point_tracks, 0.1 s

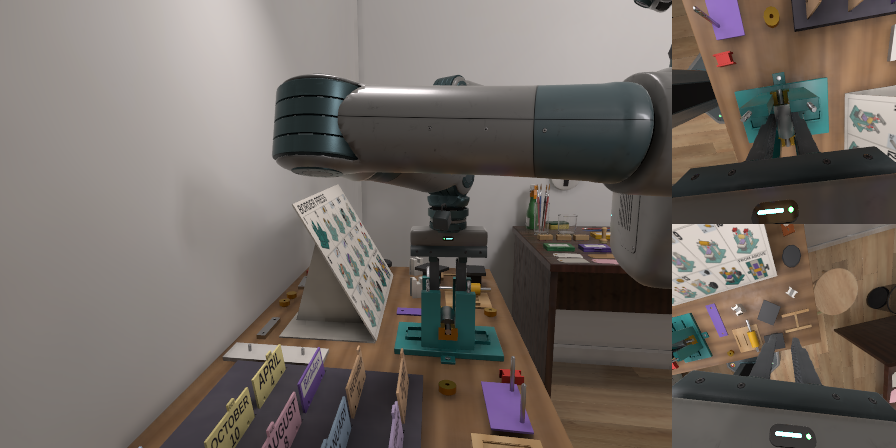R 296 -80 1120, 3 98 17, 57 -16 81, 28. L 204 170 784, 4 98 17, -97 0 22, 29. Camera 363, -3 -98 -17
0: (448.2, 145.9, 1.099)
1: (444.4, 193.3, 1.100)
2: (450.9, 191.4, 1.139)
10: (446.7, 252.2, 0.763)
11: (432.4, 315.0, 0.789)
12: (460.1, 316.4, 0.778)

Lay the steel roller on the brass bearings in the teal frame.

10: (446.5, 252.0, 0.763)
11: (428.0, 314.7, 0.791)
12: (464.2, 316.4, 0.777)
